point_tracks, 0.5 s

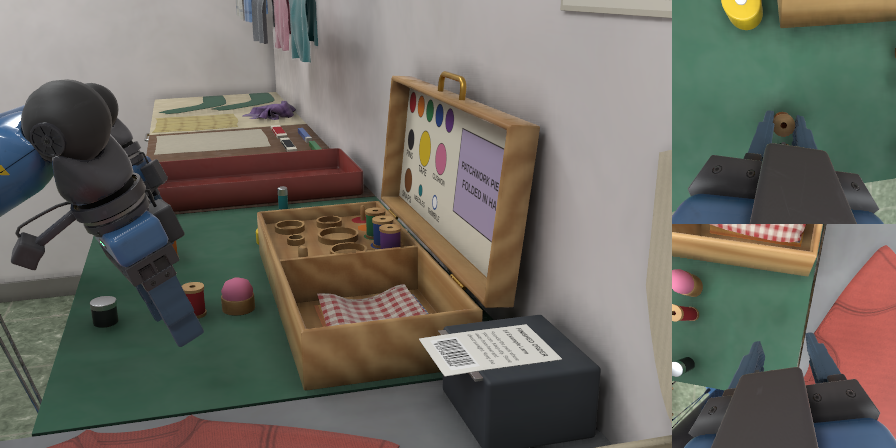R -165 95 770, 33 83 46, 51 25 -82, 60. L -268 20 1184, 44 86 25, -7 31 -95, 29. Base. Camera 1177, -3 -95 -31
0: (119.4, 218.3, 0.715)
1: (160.4, 302.5, 0.803)
2: (186.9, 330.3, 0.737)
10: (126.0, 168.4, 1.154)
11: (160.1, 241.0, 1.161)
12: (169.0, 230.7, 1.208)
base: (0.000, 0.000, 0.000)

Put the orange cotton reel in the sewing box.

0: (119.5, 218.3, 0.715)
1: (160.4, 302.6, 0.803)
2: (186.9, 330.3, 0.737)
10: (124.5, 158.2, 1.149)
11: (161.5, 228.2, 1.170)
12: (165.2, 224.1, 1.189)
